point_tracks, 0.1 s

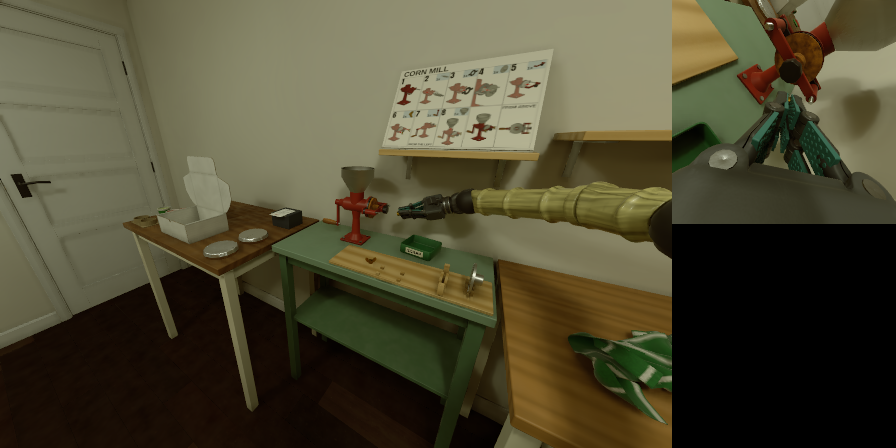R 277 -45 906, -79 14 60, 22 -84 49, 3. Camera 1285, 0 -93 -36
0: (434.7, 206.3, 0.834)
1: (403.2, 214.1, 0.901)
2: (403.6, 209.4, 0.912)

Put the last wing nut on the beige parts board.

0: (432.1, 204.4, 0.804)
1: (403.1, 219.4, 0.873)
2: (402.7, 215.4, 0.885)
